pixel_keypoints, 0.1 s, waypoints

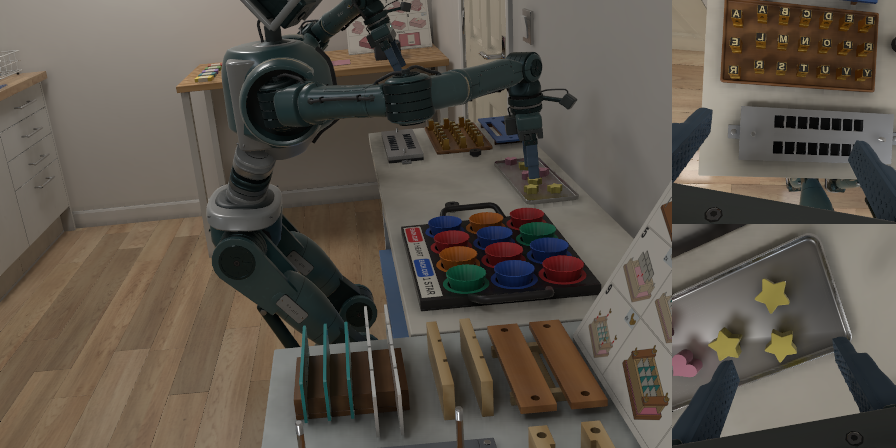R 410 -120 1565, 17 92 34, -13 36 -92, 76. L 173 -429 2034, 46 85 26, -15 36 -92, 110. Base. Camera 1403, -10 -93 -35

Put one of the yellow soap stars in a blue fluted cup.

R689332504692404504697425504 L543204500560270500564258500 B500500500
